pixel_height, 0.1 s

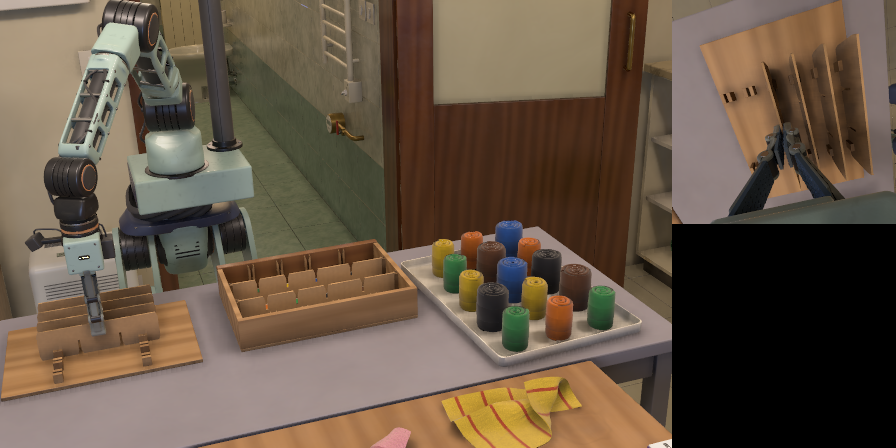R -468 740 1353, 0 100 0, -28 0 96, 2. Base. Camera 801, -2 39 92, 100 5 0

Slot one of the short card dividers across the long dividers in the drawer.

R096322063500500500498 B500500500
